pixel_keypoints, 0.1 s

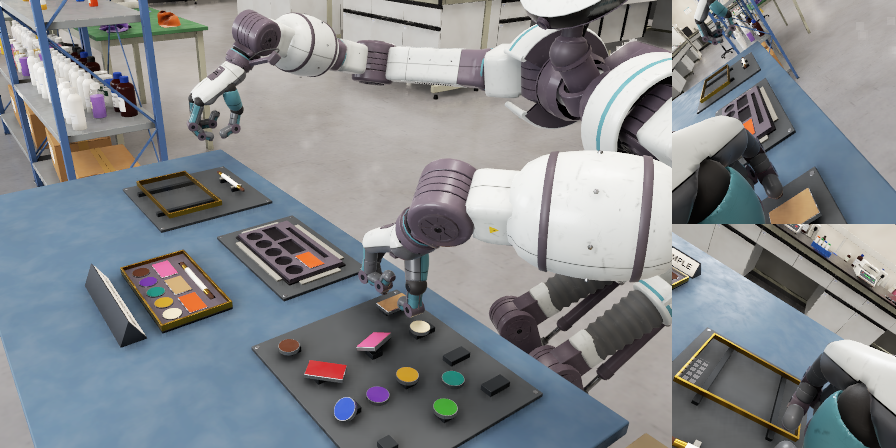R -270 -193 1383, -1 90 44, -88 20 -44, 4, tips 24 41 133, 27 75 135, 8 54 93. L 86 120 944, -1 89 46, 55 39 -74, 17, tips 24 -32 134, 26 -85 136, 9 -55 93. Camera 554, 0 -89 -45

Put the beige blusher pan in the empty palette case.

R377293500387371501375373499t500500500i500500500m500501500 L558512502561622504548606500t500499500i500500500m500501499
